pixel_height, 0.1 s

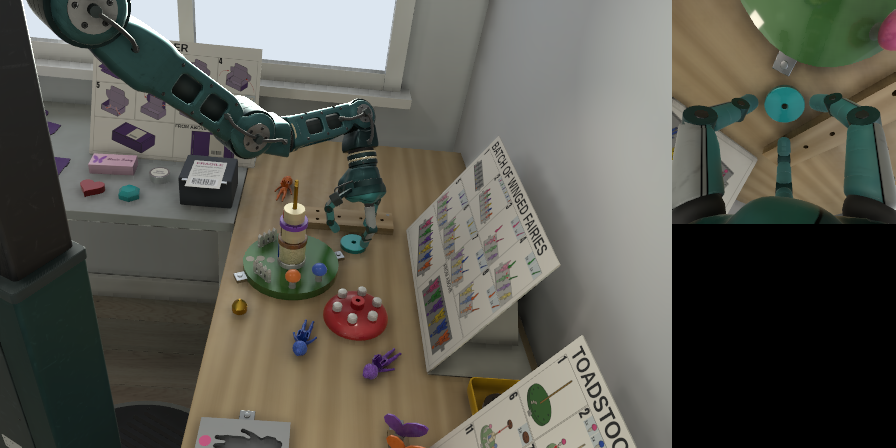R 116 739 1026, 0 100 0, -38 0 93, 69, tips 0 -43 153, 37 21 153, -37 21 153. Base. Camera 785, 6 58 81, 100 -10 0

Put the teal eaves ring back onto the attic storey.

R355230041500500500501t500500500i500500500m500500500 B500500500
